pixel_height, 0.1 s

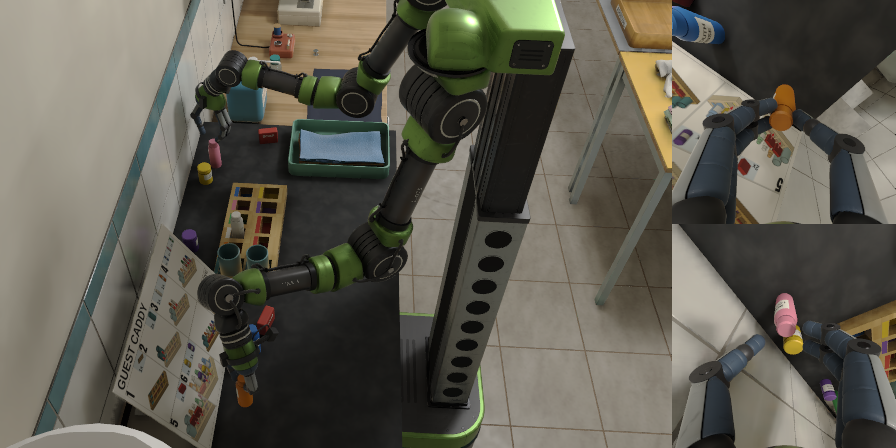R -334 1292 1515, -7 98 -16, 90 0 -44, 41, tips 0 -30 145, 12 29 147, -12 28 146. L -166 1282 714, -2 100 2, 52 3 -86, 16, tips 0 16 145, 12 -16 147, -12 -18 147. Base. Camera 1416, 2 74 67, 100 -2 0

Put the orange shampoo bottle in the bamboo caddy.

R210132124500500500499t500500500i500499500m500500500 L258366134501523498485t500491497i500508497m500509497 B500500500
